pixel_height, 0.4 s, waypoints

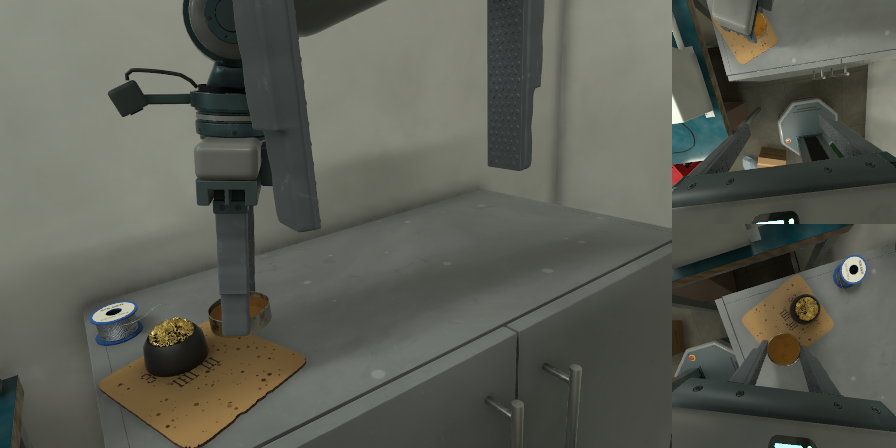R -116 210 413, -13 99 -1, -10 0 99, 59. L 36 54 238, 0 100 0, 86 0 51, 128. Camera 286, -3 32 95, 99 10 0

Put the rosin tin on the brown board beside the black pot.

R236306072500501501490 L417169231500500500500
